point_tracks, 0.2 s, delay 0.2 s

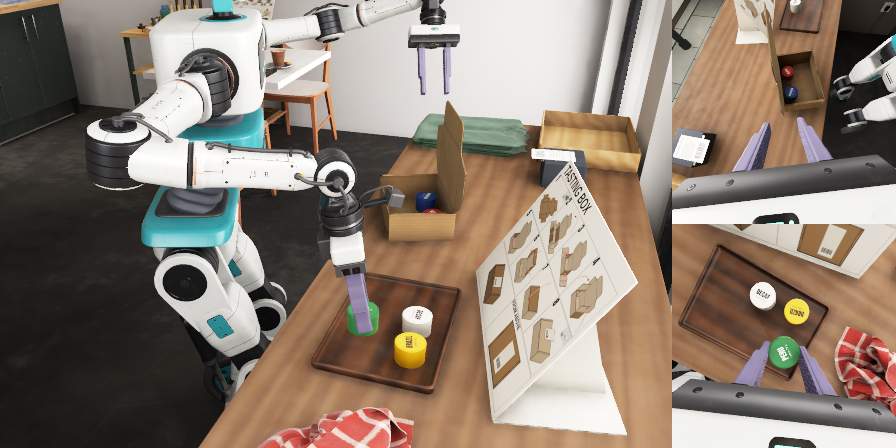R 44 149 994, 19 87 46, 2 46 -89, 52. L 259 -352 1564, 2 100 -4, -100 2 -1, 50. Base. Camera 685, -1 -88 -47
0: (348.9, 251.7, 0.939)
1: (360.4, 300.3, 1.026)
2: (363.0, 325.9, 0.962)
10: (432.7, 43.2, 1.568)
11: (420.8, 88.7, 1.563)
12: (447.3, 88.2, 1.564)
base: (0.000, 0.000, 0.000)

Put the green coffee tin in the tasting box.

0: (348.8, 248.1, 0.936)
1: (360.5, 298.8, 1.018)
2: (362.7, 320.8, 0.964)
